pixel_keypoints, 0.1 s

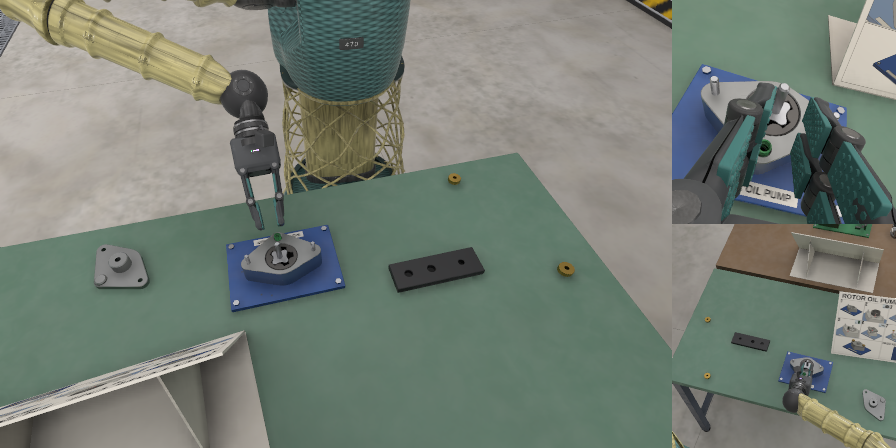R -121 -12 735, 21 98 -6, -97 20 -14, 24. Camera 664, -2 -63 -78

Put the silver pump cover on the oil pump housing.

R408385478430481489405487491
